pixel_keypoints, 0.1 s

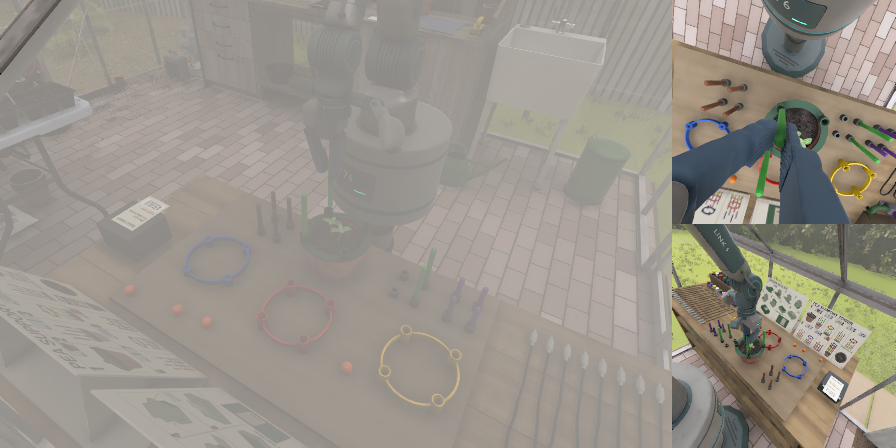R -9 -113 839, -3 76 65, 87 35 -36, 10. Base. Camera 1533, 4 -75 -66

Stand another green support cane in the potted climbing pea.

R495354512490427510498431514 B500500500
